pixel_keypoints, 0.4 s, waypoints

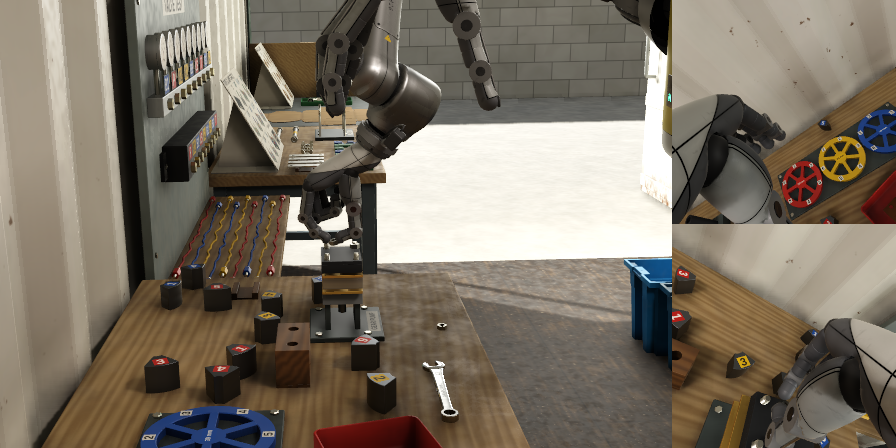R -4 23 1319, 3 97 25, -98 -3 21, 0, tips 18 39 123, 19 62 124, 7 48 68, -11 47 61. L 61 -104 728, 2 97 25, 100 -2 1, 104, tips 9 10 133, 25 -112 135, 6 -113 135, -11 -113 131. Base. Camera 1349, -2 -97 -25

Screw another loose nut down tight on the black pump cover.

R492407502501526503485527501t500509497i502491496m500500501r500500500 L574107498650305498498310498 B500500500
